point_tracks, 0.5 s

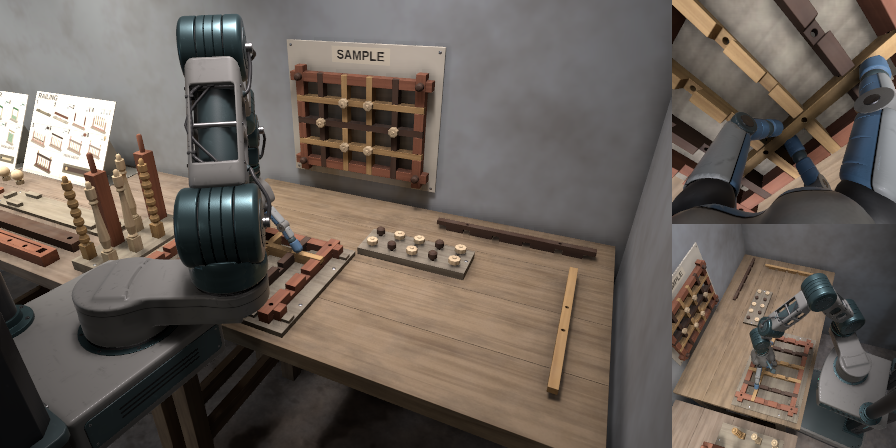R -189 37 1126, 2 88 48, 46 -44 77, 9, tips 0 -14 156, 117 0 143, 0 13 156, -117 0 143. Base. Camera 1410, -3 -87 -48
0: (247.8, 192.2, 1.068)
1: (249.8, 241.9, 1.115)
2: (257.2, 236.2, 1.137)
3: (0.000, -0.014, 0.156)
4: (0.117, 0.000, 0.143)
5: (0.000, 0.013, 0.156)
6: (-0.117, 0.000, 0.143)
base: (0.000, 0.000, 0.000)

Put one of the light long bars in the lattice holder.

0: (247.8, 193.3, 1.068)
1: (251.0, 241.9, 1.119)
2: (256.1, 237.8, 1.134)
3: (0.000, -0.015, 0.156)
4: (0.116, 0.000, 0.144)
5: (0.000, 0.015, 0.156)
6: (-0.118, 0.000, 0.142)
